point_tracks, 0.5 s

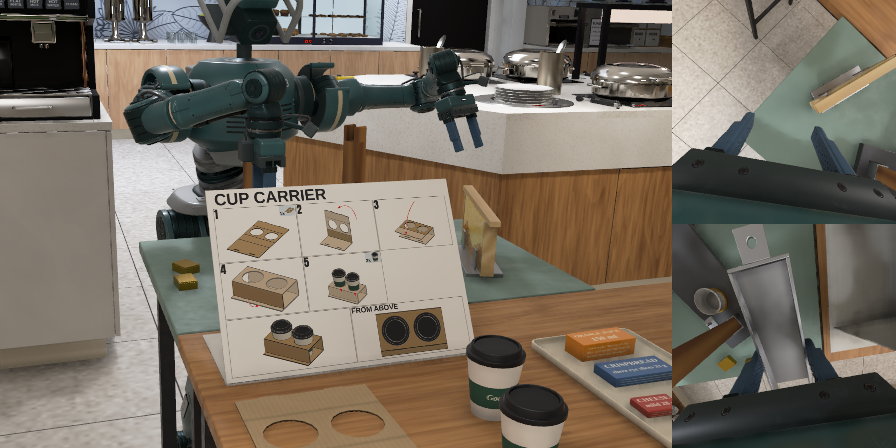R -132 -42 1504, -3 96 27, 37 26 -89, 53. L 323 -194 2002, 29 96 -2, -65 18 -73, 80. Base. Camera 572, 3 -96 -27
0: (263.2, 135.3, 1.472)
1: (257.1, 195.5, 1.537)
2: (268.8, 204.9, 1.472)
10: (452.9, 96.9, 2.005)
11: (456.2, 145.9, 1.966)
12: (478.1, 141.5, 2.039)
base: (0.000, 0.000, 0.000)

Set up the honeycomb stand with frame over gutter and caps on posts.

0: (285.5, 66.2, 1.492)
1: (277.5, 129.2, 1.550)
2: (291.9, 134.2, 1.500)
10: (452.9, 96.9, 2.006)
11: (456.2, 146.0, 1.966)
12: (478.1, 141.5, 2.039)
